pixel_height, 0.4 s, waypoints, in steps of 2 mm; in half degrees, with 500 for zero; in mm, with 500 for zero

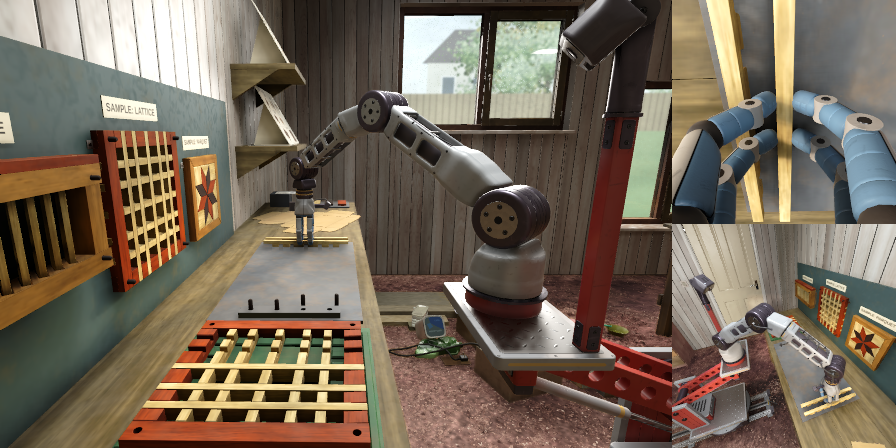R -109 359 1307, 0 100 0, -1 0 -100, 11, tips 19 -12 148, 18 14 148, -18 14 148, -18 -13 147. Camera 1245, 0 23 97, 100 0 0

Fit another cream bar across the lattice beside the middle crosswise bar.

R304229461500501500489t500510495i500485493m500484493r500514494
